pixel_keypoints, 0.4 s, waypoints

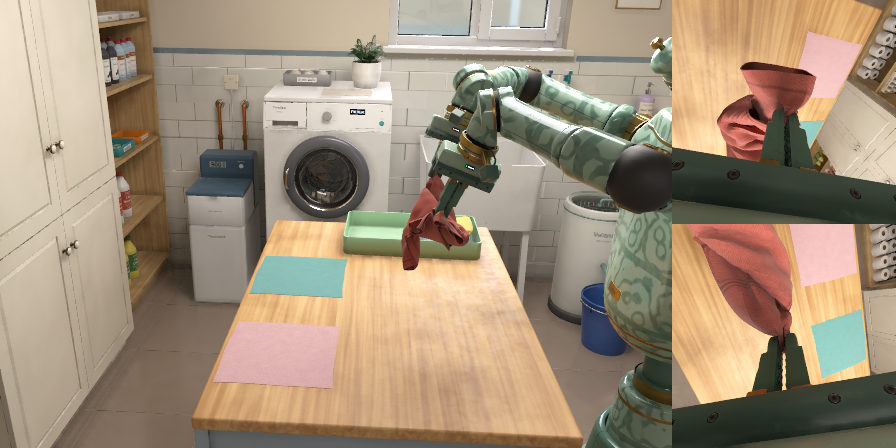R 225 -114 1410, -37 91 21, -93 -37 -4, 6. L 201 -28 1170, -35 78 52, -93 -36 -8, 3. Base. Camera 778, 1 -93 -36

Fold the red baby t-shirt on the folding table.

R620324490606403490593395490 L637365488603445489611450488 B500500500
